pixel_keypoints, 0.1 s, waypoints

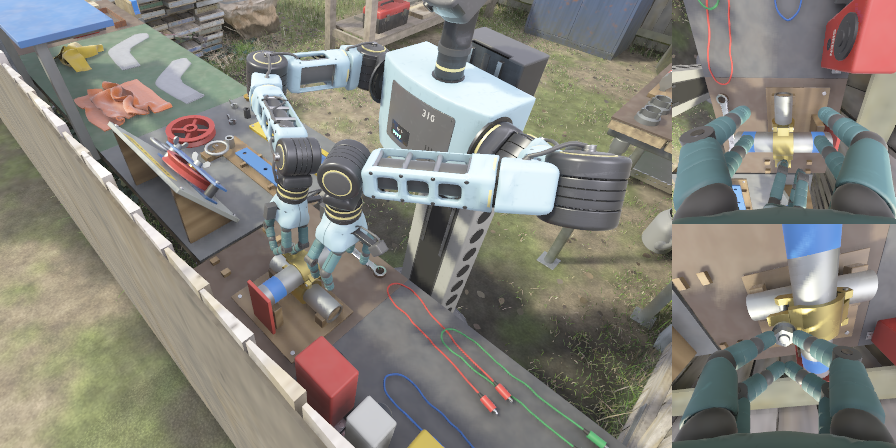R -111 47 871, -20 76 62, 55 61 -57, 14, tips 18 -15 130, 19 15 131, -19 7 127, -19 -6 127. L 8 75 756, -3 70 72, -72 48 -49, 70, tips 18 43 131, 19 -43 132, -19 -43 131, -19 43 132. Base. Camera 809, 2 -70 -72

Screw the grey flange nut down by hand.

R454468495446521504445532510t500509497i500484493m500495497r500504498 L505491499484581498521540501t500500500i500500500m500499500r500501500 B501500500
